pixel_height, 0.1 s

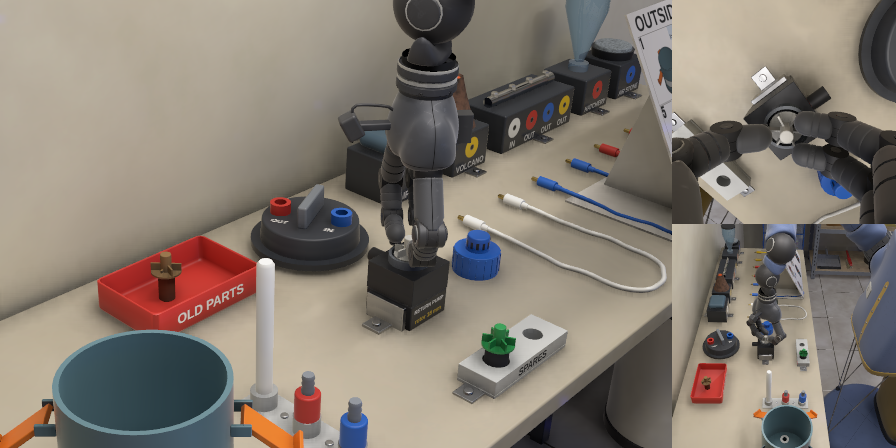R 103 537 993, 0 100 0, -13 0 99, 17, tips 0 -22 159, 15 18 160, -15 18 160. Camera 616, 2 46 89, 100 -4 0

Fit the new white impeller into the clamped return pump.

R411252073500500500485t500508496i500493497m500493497
